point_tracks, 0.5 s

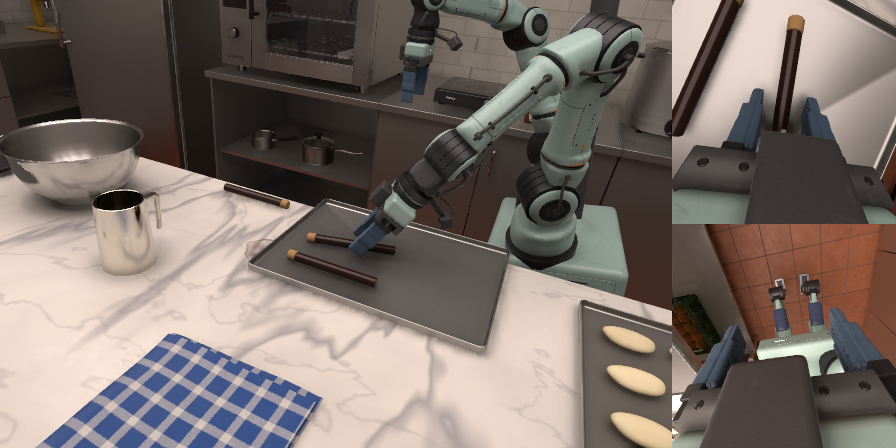R 197 -334 1136, -7 87 49, 43 -41 80, 94. L 46 30 821, -62 63 47, 18 -47 86, 44. Camera 448, 7 -87 -49
0: (420.0, 42.3, 1.078)
1: (405.4, 96.6, 1.091)
2: (418.4, 88.6, 1.182)
10: (404.8, 196.5, 0.764)
11: (362.0, 230.7, 0.848)
12: (357.3, 248.1, 0.793)

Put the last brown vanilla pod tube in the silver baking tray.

10: (386.7, 160.3, 0.758)
11: (348.6, 199.7, 0.845)
12: (341.6, 214.8, 0.790)
